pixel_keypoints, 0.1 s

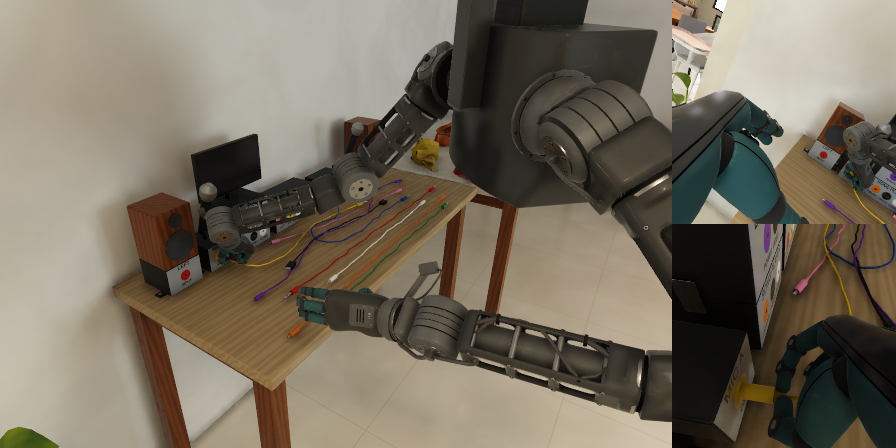R -310 112 1306, -45 70 56, 66 -16 73, 0, tips 18 36 107, 23 52 108, 7 45 63, -10 43 56. L 1 126 799, -22 0 98, 97 5 22, 96, tips 15 12 123, 21 -106 124, 4 -106 125, -13 -107 122. Base. Camera 726, -1 -89 -46

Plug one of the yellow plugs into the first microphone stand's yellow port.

R406513501388556498396553503t501510495i498493496m500500500r500500500 L516622500 B500500500
